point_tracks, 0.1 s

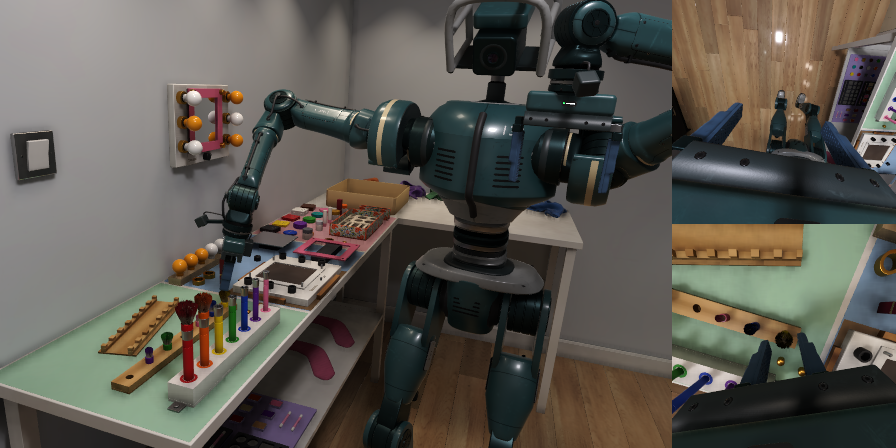R -267 139 1200, -25 94 22, -18 -27 95, 38. L 322 -66 726, -5 96 27, -88 -18 44, 110. Base. Camera 556, 5 -96 -27
0: (234.4, 233.9, 1.174)
1: (223.7, 285.2, 1.173)
2: (224.4, 276.2, 1.228)
10: (571.2, 92.4, 0.693)
11: (510.0, 171.6, 0.755)
12: (606.1, 183.7, 0.697)
base: (0.000, 0.000, 0.000)

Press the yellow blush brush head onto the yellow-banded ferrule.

0: (233.3, 235.4, 1.173)
1: (223.0, 286.9, 1.172)
2: (223.8, 277.8, 1.227)
